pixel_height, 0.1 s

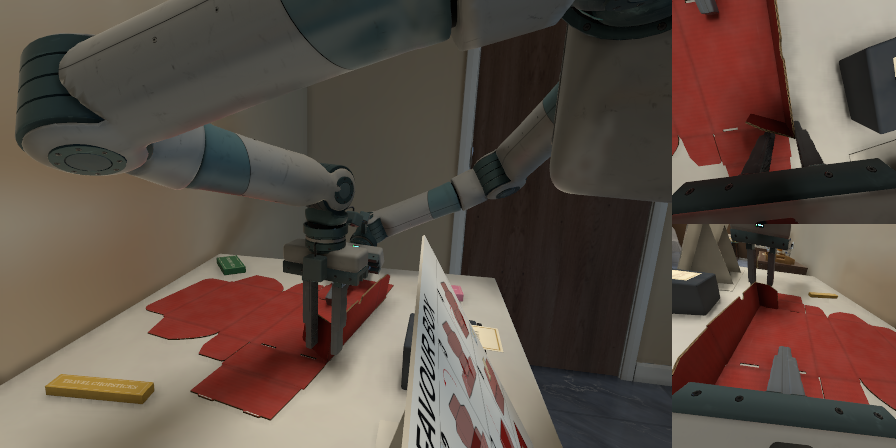R -2 374 868, -39 42 -82, -90 -1 43, 0. L -13 352 637, 0 100 0, 91 0 -43, 34. Base. Camera 393, 0 23 97, 100 -2 0

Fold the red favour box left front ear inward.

R333306000504500496500 L329333039500500500474 B500500500
